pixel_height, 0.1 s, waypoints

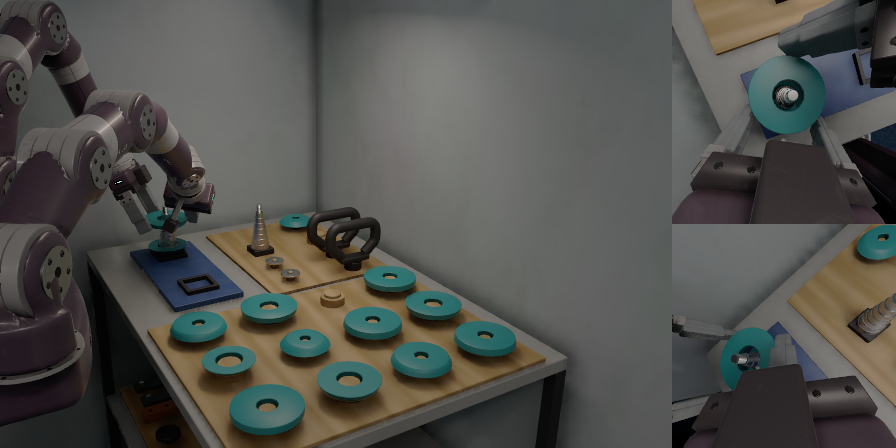R -307 472 1384, -11 68 73, 99 16 0, 0. L -402 483 1377, 40 92 -1, 1 -1 -100, 83. Base. Camera 579, 0 33 94, 100 -1 0

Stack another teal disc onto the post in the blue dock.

R190227075500500501501 L151232065501500500496 B500500500
